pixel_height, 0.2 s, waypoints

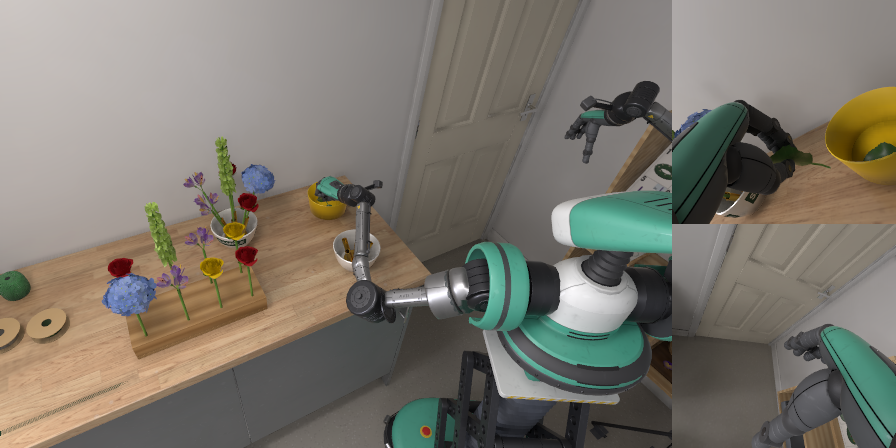R 701 604 979, 0 100 0, 4 0 100, 96, tips 15 -12 123, 21 106 124, 4 106 125, -13 107 122, -28 104 102. L 7 921 1096, -33 89 31, 58 45 -68, 1, tips 14 -42 123, 23 -57 125, 7 -59 125, -10 -43 56, -22 -42 51. Base. Camera 1091, 3 69 72, 100 -5 0

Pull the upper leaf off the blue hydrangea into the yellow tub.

R577146487500500500500 L327186169498506495499t503481491i497514494m499509496r500500500l501501501 B500500500
